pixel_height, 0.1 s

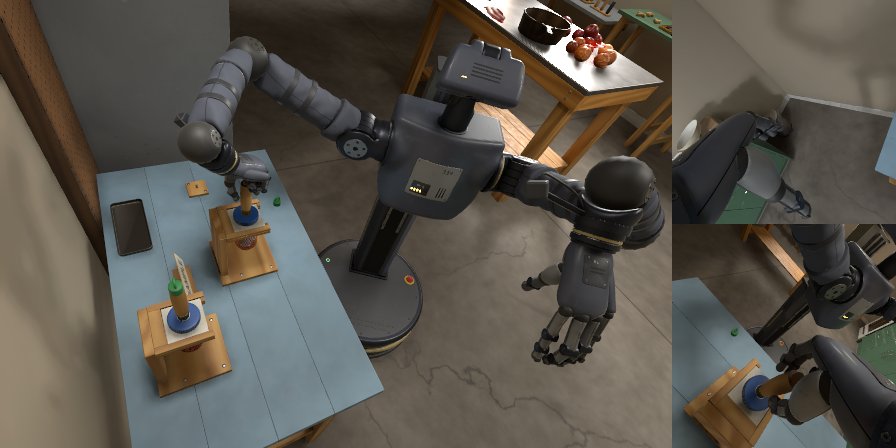R -89 648 605, -1 100 0, 75 1 66, 34, tips 15 22 124, 24 71 125, 6 71 125, -10 40 65, -21 39 59. L 397 465 251, 0 100 0, 16 0 99, 96, tips 15 12 123, 21 -106 124, 4 -106 125, -13 -107 122, -28 -104 102. Base. Camera 915, 14 76 63, 98 -19 0

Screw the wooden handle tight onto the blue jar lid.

R245191268500444499500t500500500i500499500m500499500r500501500l500500500 L535317450500500500500 B500500500
